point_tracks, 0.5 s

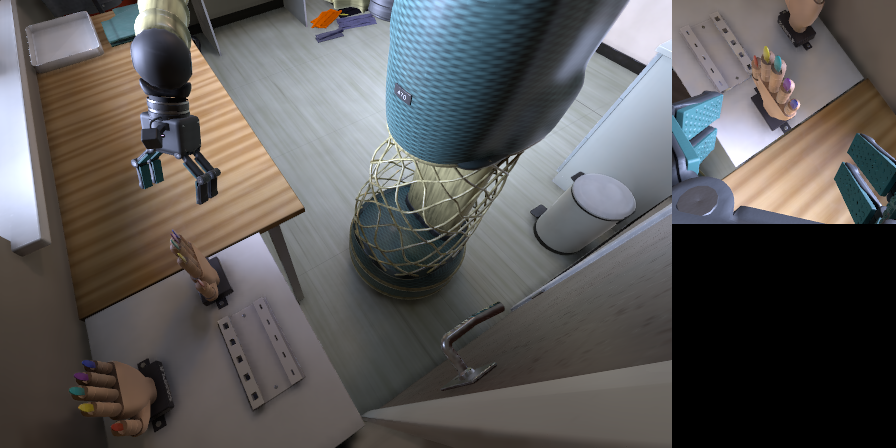R -305 -63 618, -14 85 50, -95 -25 18, 112. Base. Camera 759, -2 -52 -86
0: (170.9, 129.0, 0.558)
1: (208.4, 198.7, 0.607)
2: (150.0, 182.8, 0.630)
base: (0.000, 0.000, 0.000)

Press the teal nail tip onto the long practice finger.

0: (171.2, 129.5, 0.560)
1: (207.9, 199.3, 0.608)
2: (150.2, 182.7, 0.632)
